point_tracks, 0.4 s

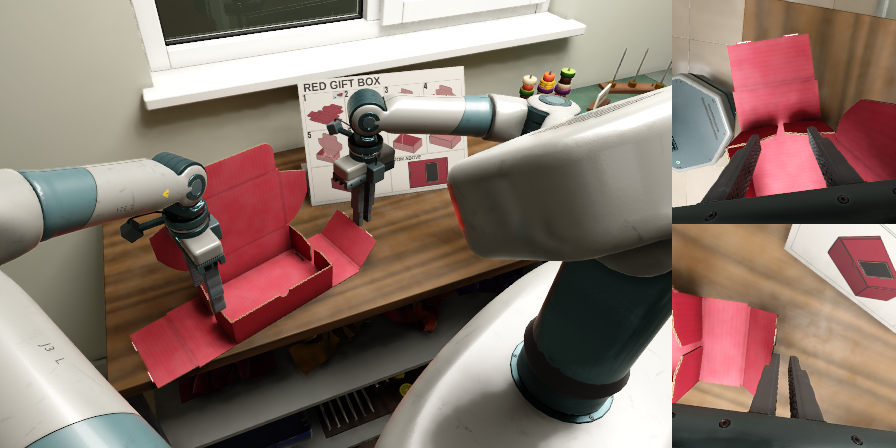R 58 -15 1045, 0 75 66, 79 -41 46, 13. L -236 125 865, 0 74 68, -62 -53 58, 67. Base. Camera 751, 0 -74 -67
0: (363.0, 172.2, 0.966)
1: (355.3, 219.2, 1.038)
2: (366.5, 213.3, 1.053)
10: (194.4, 244.9, 0.784)
11: (197.2, 276.6, 0.890)
12: (218.9, 305.4, 0.840)
base: (0.000, 0.000, 0.000)

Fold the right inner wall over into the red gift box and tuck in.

0: (378.6, 175.5, 1.007)
1: (365.2, 222.0, 1.071)
2: (375.9, 217.5, 1.089)
10: (195.8, 249.1, 0.791)
11: (198.3, 280.5, 0.896)
12: (220.0, 309.4, 0.845)
base: (0.000, 0.000, 0.001)
